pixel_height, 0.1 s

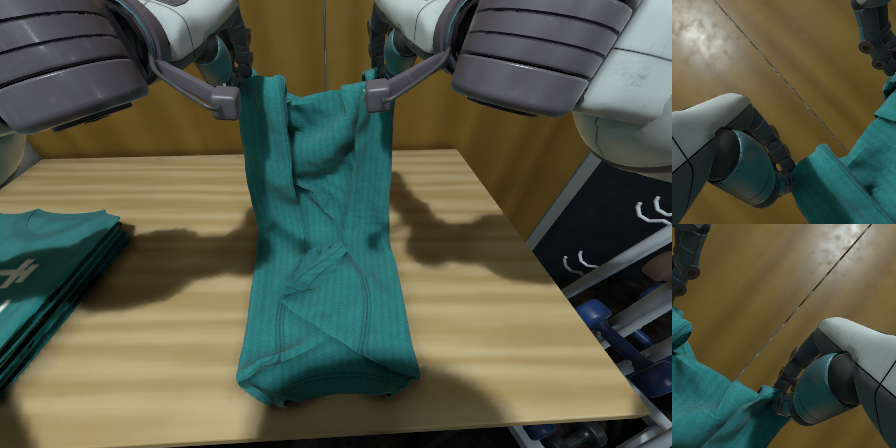R 73 113 441, -3 70 71, -24 -70 68, 0, tips 22 52 153, 30 73 154, 6 65 156. L -143 117 428, -3 71 71, -18 69 -70, 0, tips 22 -51 152, 30 -70 155, 6 -67 153. Base. Head -3 44. Camera 430, 0 70 72, 100 0 0

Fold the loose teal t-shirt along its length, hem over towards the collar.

R386067317500500500500t501514495i500493498m501493497 L235073313t500491497i499508497m500501500 B500500500
